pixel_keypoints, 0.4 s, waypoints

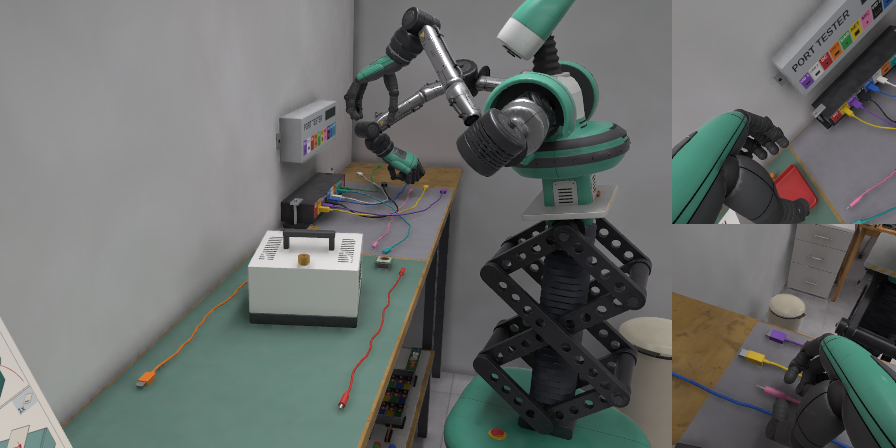R 211 -127 2063, 10 71 69, 97 9 -23, 9, tips 18 30 107, 18 64 108, 6 44 74, -10 40 66, -21 39 59. L 86 -242 1526, -1 95 30, 89 14 -43, 61, tips 15 -9 125, 21 -85 126, 4 -85 125, -12 -86 122, -27 -87 110. Base. Camera 538, 1 -95 -30

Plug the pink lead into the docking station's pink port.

R567392502563438502573439501t500500500i500500501m500500500r500500500l500500500 L539253499555338499520334500t500500500i500501500m500500500r500500500l500500500 B500500500
